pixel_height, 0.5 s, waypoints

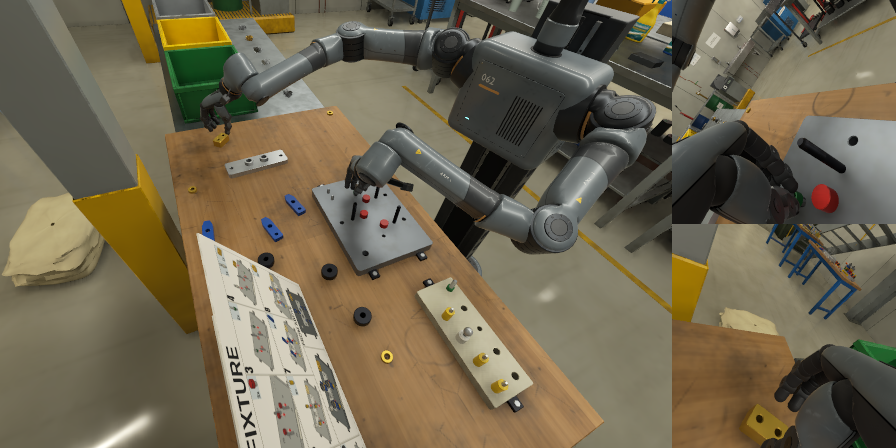R -338 565 859, 0 100 0, -95 0 32, 39, tips 17 19 124, 26 74 125, 6 75 124, -15 75 121. L 101 570 616, -19 97 12, -7 11 -99, 0, tips 16 -38 123, 24 -56 124, 6 -53 125, -13 -48 121. Base. Camera 626, 5 76 64, 100 -7 0

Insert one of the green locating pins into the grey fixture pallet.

R218127060500500500501t500500500i500501500m500500501r500500500 L356191038500500499500t501490497i499507497m500504498r500500500 B500500500
